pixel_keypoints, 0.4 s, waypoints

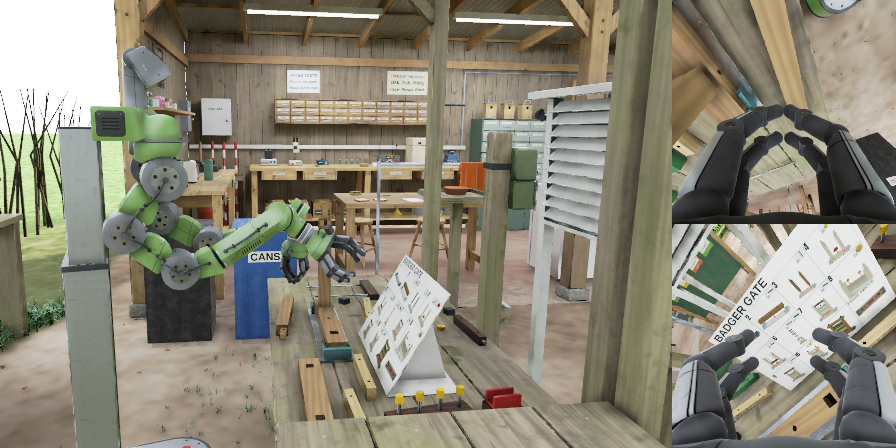R 50 120 1540, 83 56 10, -37 67 -64, 63, tips 18 -40 146, 18 40 146, -18 40 147, -18 -40 146. L -149 190 1908, -6 92 40, -94 -18 28, 0, tips 18 7 147, 18 -8 147, -18 -9 147, -18 8 147. Base. Camera 1364, 1 -98 -18

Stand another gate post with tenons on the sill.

R482526500521543502510579498t500500500i500500500m500500499r500500500 L456539492449582495462585493t500517499i500485499m500486499r500514499 B500500500
